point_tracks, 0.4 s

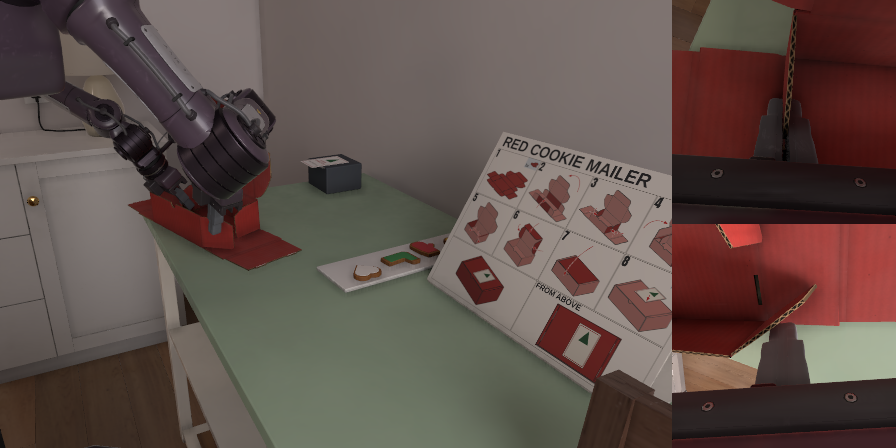R -247 7 1125, -17 79 59, 65 54 -53, 0. L -367 -50 1367, 41 63 66, 69 26 -67, 2. Base. Camera 475, 0 -93 -37
0: (216.7, 177.0, 1.054)
1: (211.3, 223.5, 1.131)
2: (216.5, 228.9, 1.120)
10: (156.3, 169.2, 1.287)
11: (188.9, 203.8, 1.359)
12: (184.3, 201.7, 1.374)
base: (0.000, 0.000, 0.000)

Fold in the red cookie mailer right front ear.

0: (213.8, 170.1, 1.098)
1: (208.7, 215.4, 1.174)
2: (213.8, 220.6, 1.163)
10: (156.3, 170.0, 1.287)
11: (188.6, 204.7, 1.360)
12: (184.5, 202.7, 1.373)
